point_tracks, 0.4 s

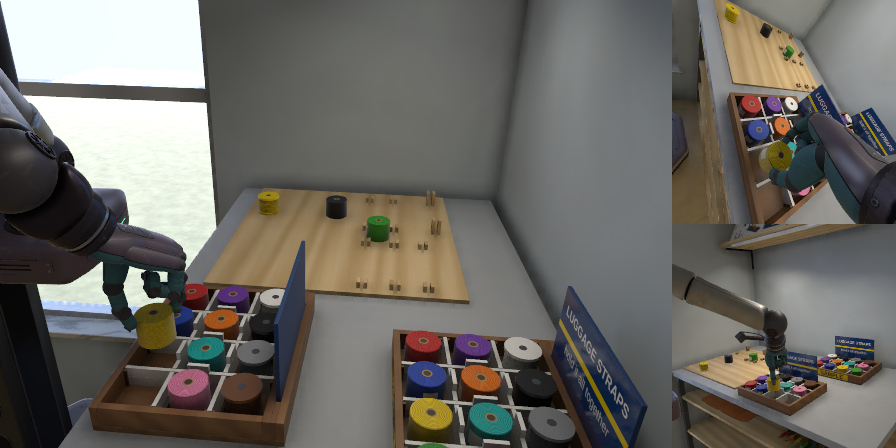R -223 107 631, -2 91 41, 76 -25 59, 26, tips 15 18 124, 15 74 126, 7 45 65, -10 42 58, -22 41 52. Base. Camera 455, 2 -91 -41
0: (139.4, 220.6, 0.581)
1: (134.0, 316.8, 0.617)
2: (170.8, 303.5, 0.645)
3: (0.015, 0.018, 0.124)
4: (0.015, 0.074, 0.126)
5: (0.007, 0.045, 0.065)
6: (-0.010, 0.042, 0.058)
7: (-0.022, 0.041, 0.052)
base: (0.000, 0.000, 0.000)

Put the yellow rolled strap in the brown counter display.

0: (138.4, 225.1, 0.581)
1: (139.0, 319.0, 0.621)
2: (164.0, 309.9, 0.640)
3: (0.015, 0.026, 0.123)
4: (0.015, 0.067, 0.125)
7: (-0.021, 0.040, 0.052)
